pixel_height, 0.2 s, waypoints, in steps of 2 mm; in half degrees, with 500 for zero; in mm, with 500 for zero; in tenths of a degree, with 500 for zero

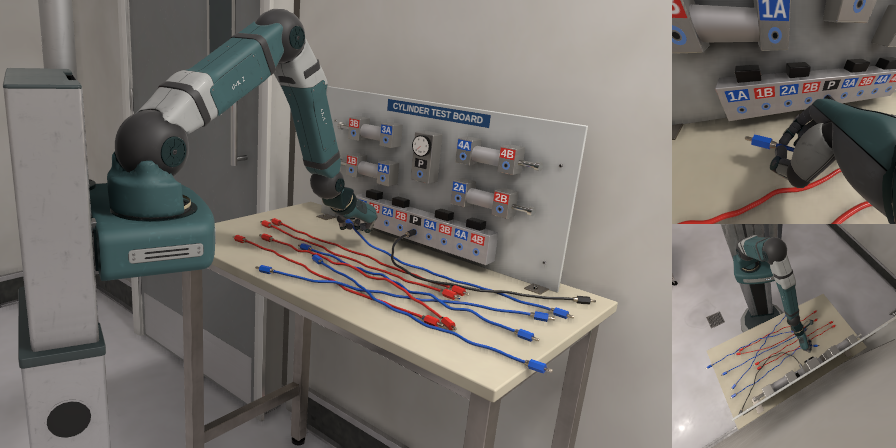R 73 509 1528, -17 80 58, 98 6 20, 0, tips 18 35 106, 19 51 108, 7 44 68. Base. Camera 1396, 2 31 95, 100 -5 0

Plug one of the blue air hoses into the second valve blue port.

R352224452503513514500t501515492i503487491m500500498 B500500500
